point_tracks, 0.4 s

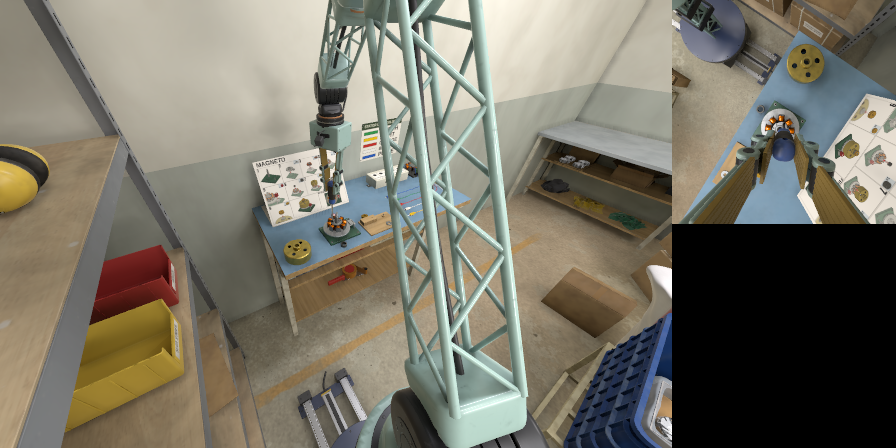R -17 -147 945, 1 77 64, -81 -37 46, 31. Base. Camera 745, 0 -77 -64
0: (330.0, 155.8, 0.868)
1: (335.9, 187.1, 0.933)
2: (325.4, 183.1, 0.956)
base: (0.000, 0.000, 0.000)

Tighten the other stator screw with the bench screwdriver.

0: (330.5, 156.1, 0.871)
1: (331.5, 186.7, 0.939)
2: (330.2, 184.0, 0.955)
